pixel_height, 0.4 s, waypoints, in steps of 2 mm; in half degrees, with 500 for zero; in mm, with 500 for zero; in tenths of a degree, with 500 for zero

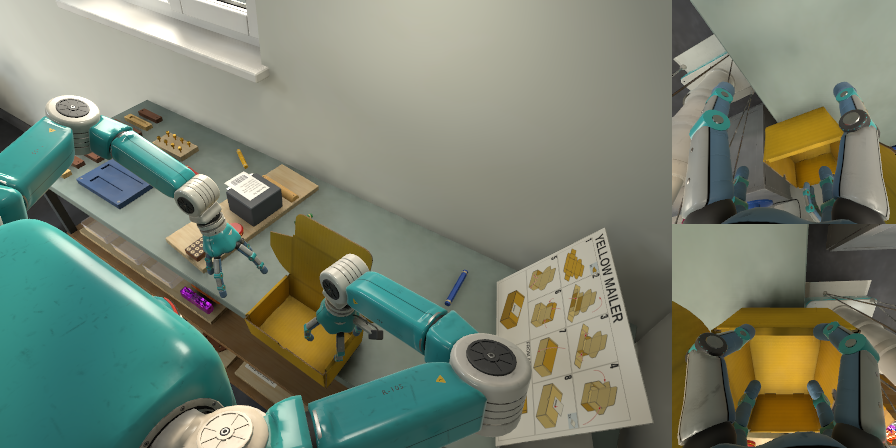R 21 802 447, -7 100 5, -98 -6 -17, 84, tips 0 -49 123, 49 0 123, 0 49 123, -49 0 123. L -210 786 602, 28 95 -17, 24 11 97, 126, tips 0 73 123, 73 0 123, 0 -73 123, -72 0 123. Base. Camera 1699, 2 72 70, 100 -3 0

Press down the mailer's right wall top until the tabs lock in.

R333333448500500500499i499500500m500500500r500500500 L239277440500532480500t500500500i500500500m500501501r500500501 B500500500
